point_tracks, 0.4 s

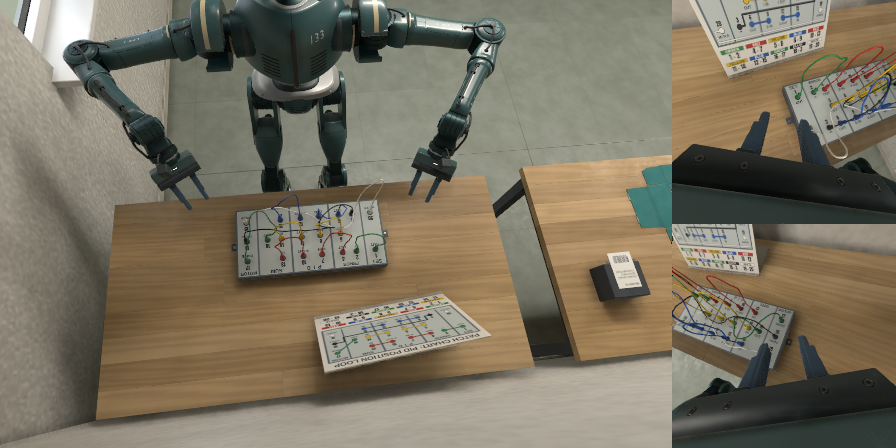R -371 -64 1028, 35 74 57, -80 55 -23, 40. L 240 -84 1104, -29 81 52, -91 -39 11, 40. Base. Camera 1243, 4 -34 -94
0: (168.5, 161.2, 0.959)
1: (205.1, 192.9, 1.035)
2: (185.3, 204.9, 1.021)
10: (436.9, 155.7, 1.042)
11: (409.3, 189.3, 1.107)
12: (429.0, 197.5, 1.100)
base: (0.000, 0.000, 0.000)

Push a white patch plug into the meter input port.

done
